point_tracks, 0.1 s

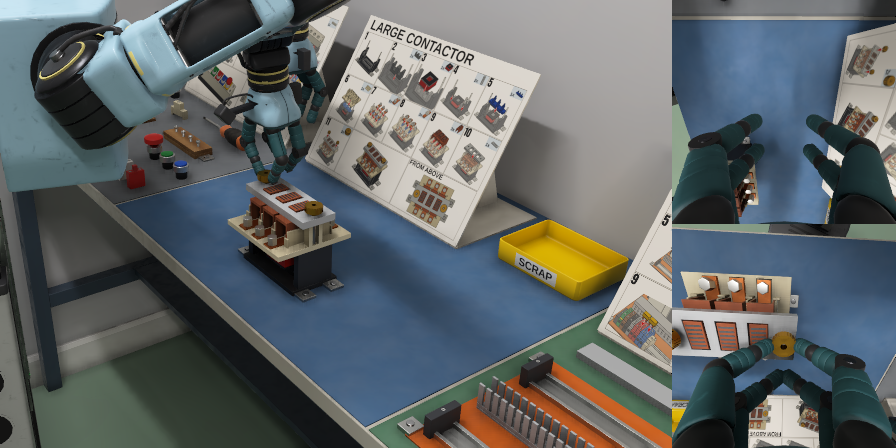R -91 -85 1315, 4 86 52, -64 -37 67, 17, tips 19 -17 130, 19 17 131, -19 4 127, -19 -6 127. L -77 -181 1453, -3 88 47, 81 -26 53, 45, tips 19 31 131, 19 -30 131, -19 -30 131, -19 30 131. Base. Camera 681, 3 -88 -47
0: (268.8, 92.9, 1.253)
1: (282.5, 171.0, 1.303)
2: (267.9, 162.9, 1.328)
3: (0.019, -0.017, 0.130)
4: (0.019, 0.017, 0.131)
5: (-0.019, 0.004, 0.127)
6: (-0.019, -0.006, 0.127)
10: (289.1, 44.2, 1.397)
11: (305.0, 110.9, 1.470)
12: (272.6, 118.3, 1.436)
13: (0.019, 0.031, 0.131)
14: (0.019, -0.030, 0.131)
15: (-0.019, -0.030, 0.131)
16: (-0.019, 0.030, 0.131)
base: (0.000, 0.000, 0.000)

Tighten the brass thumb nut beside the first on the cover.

0: (268.2, 91.6, 1.253)
1: (279.4, 167.8, 1.309)
2: (268.3, 163.2, 1.323)
3: (0.019, -0.014, 0.129)
4: (0.019, 0.012, 0.129)
5: (-0.019, 0.001, 0.125)
6: (-0.019, -0.003, 0.125)
10: (289.1, 44.2, 1.397)
11: (304.9, 110.9, 1.471)
12: (272.7, 118.3, 1.436)
13: (0.019, 0.030, 0.131)
